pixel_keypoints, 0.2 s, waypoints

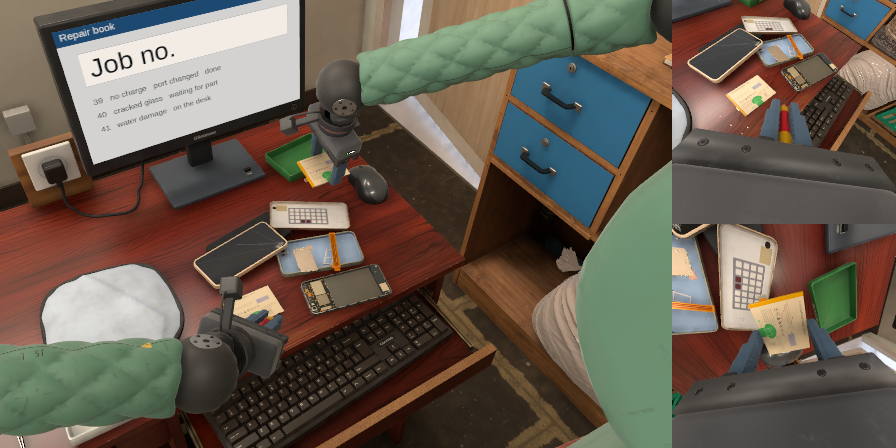R -18 -112 1132, -14 50 86, -50 -78 37, 62. L -100 144 892, 28 -14 95, 92 32 -22, 13. Base. Camera 824, 4 -70 -71

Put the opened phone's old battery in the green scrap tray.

R494329529493406535473361525 L410714478433661488420658481 B500500500
